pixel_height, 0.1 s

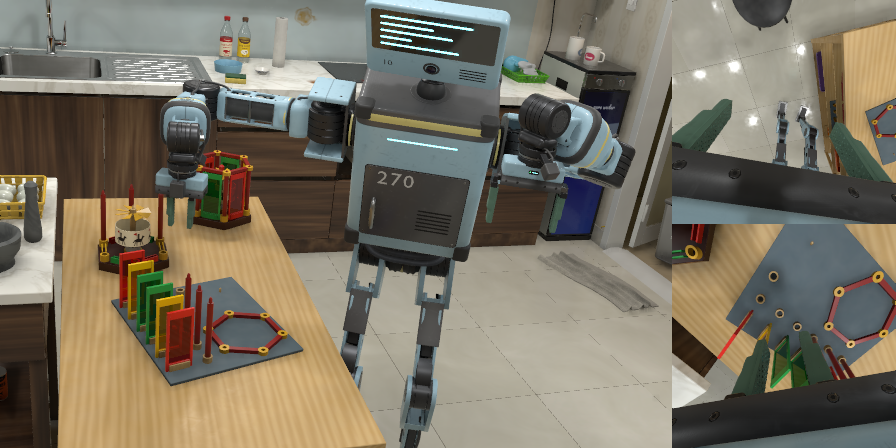R -281 785 1691, 0 100 0, 100 0 -10, 34. L 421 565 1380, 0 100 0, -99 0 15, 110. Base. Camera 1025, 5 41 91, 99 -11 0

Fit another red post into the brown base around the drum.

R183232235500503500500 L520219460 B500500500
